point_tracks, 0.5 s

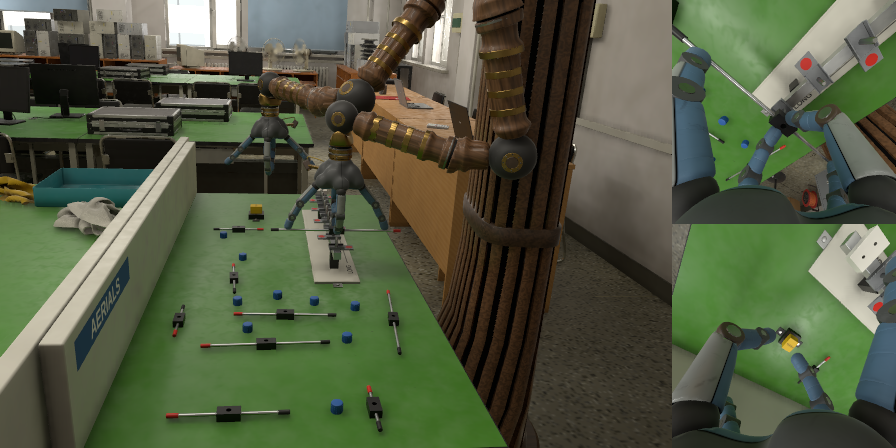R -228 -192 2019, -4 95 31, -3 31 -95, 39, tips 0 -30 179, 145 0 157, 0 29 179, -145 0 159. L 2 6 1525, -4 95 32, -11 -32 94, 14, tips 0 16 176, 125 0 172, 0 -18 176, -125 0 172. Base. Camera 624, 4 -95 -31
0: (269.0, 132.4, 1.981)
1: (269.9, 165.3, 2.047)
2: (267.6, 169.1, 1.991)
3: (0.000, -0.030, 0.179)
4: (0.145, 0.000, 0.157)
5: (0.000, 0.029, 0.179)
6: (-0.145, 0.000, 0.159)
10: (337.9, 180.6, 1.487)
11: (335.1, 223.3, 1.541)
12: (336.5, 227.5, 1.509)
13: (0.000, 0.016, 0.176)
14: (0.125, 0.000, 0.172)
15: (0.000, -0.018, 0.176)
16: (-0.125, 0.000, 0.172)
base: (0.000, 0.000, 0.000)

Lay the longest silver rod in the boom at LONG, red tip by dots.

0: (269.0, 132.4, 1.981)
1: (270.0, 165.3, 2.047)
2: (267.6, 169.1, 1.991)
4: (0.146, 0.000, 0.157)
6: (-0.146, 0.000, 0.158)
10: (338.7, 183.1, 1.488)
11: (336.1, 226.5, 1.535)
12: (337.0, 229.0, 1.516)
13: (0.000, -0.018, 0.147)
14: (0.117, 0.000, 0.176)
15: (-0.001, 0.033, 0.127)
16: (-0.117, 0.000, 0.176)
